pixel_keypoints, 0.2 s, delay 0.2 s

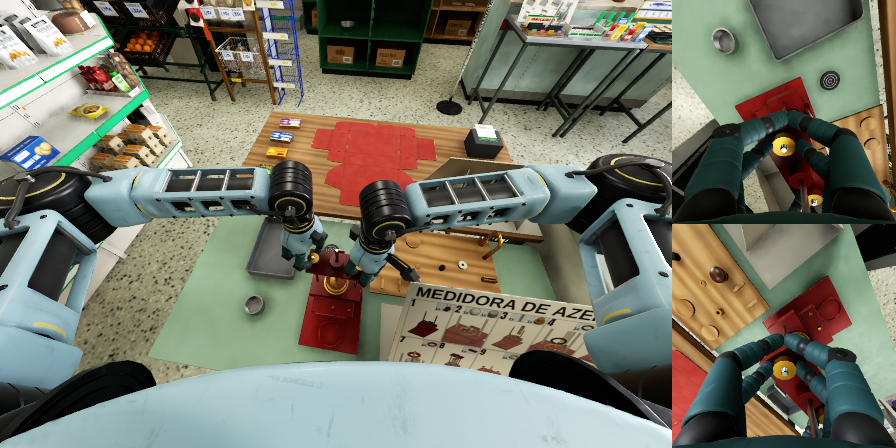R 69 103 507, 0 55 83, -69 61 -40, 0, tips 18 -7 129, 19 8 128, -19 19 131, -19 -18 132. L -70 70 529, 0 55 83, 55 -70 46, 0, tips 19 8 126, 19 -3 125, -19 -18 131, -19 18 131. Base. Camera 731, 0 -55 -84

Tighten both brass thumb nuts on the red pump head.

R535531497532564498523573498t500506497i500490495m500480492r500521491 L464499503474537502467544505t500492496i500513493m500531483r500469483 B500500500
